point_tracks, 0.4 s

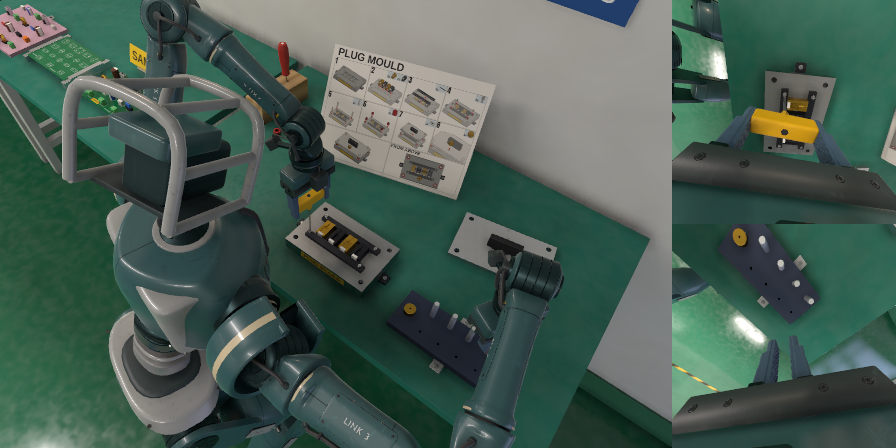R 268 203 816, -3 62 78, 93 -27 24, 16. L -57 -47 1032, 1 63 77, 72 -54 43, 75. Base. Camera 944, 2 -61 -79
0: (512.1, 306.6, 0.722)
1: (481.0, 343.2, 0.812)
2: (498.7, 336.5, 0.821)
10: (306.2, 161.4, 0.939)
11: (325.1, 190.6, 1.053)
12: (292.5, 213.1, 1.011)
base: (0.000, 0.000, 0.000)

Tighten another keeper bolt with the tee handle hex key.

0: (512.2, 306.4, 0.722)
1: (481.1, 343.1, 0.812)
2: (498.8, 336.3, 0.820)
10: (305.9, 162.5, 0.942)
11: (327.4, 202.3, 1.036)
12: (288.2, 203.9, 1.031)
